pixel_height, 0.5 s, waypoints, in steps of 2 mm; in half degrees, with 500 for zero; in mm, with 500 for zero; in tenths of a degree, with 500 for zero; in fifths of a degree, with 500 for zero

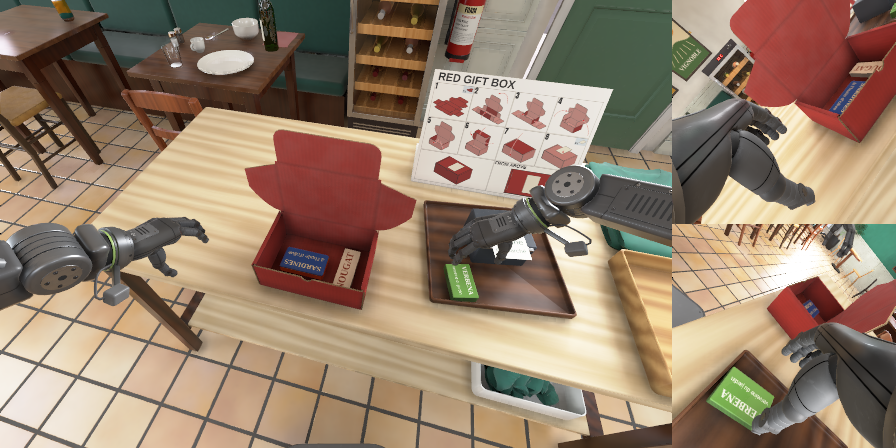R 279 523 341, -1 100 0, -100 -1 2, 73, tips 12 -3 105, 18 82 105, 3 82 105, -11 82 102, -23 83 89. L -272 478 323, 13 97 20, -55 24 -80, 66, tips 13 0 104, 17 -78 105, 4 -79 105, -10 -79 102, -23 -80 90. Base. Head 0 50. Camera 1419, 0 77 64, 100 0 0

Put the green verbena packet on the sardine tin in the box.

R462283399500498500499t500500500i500500500m500500500r500500500l500500500 L186253470500500500501t500499500m500500500r500500500l500501500 B500500500
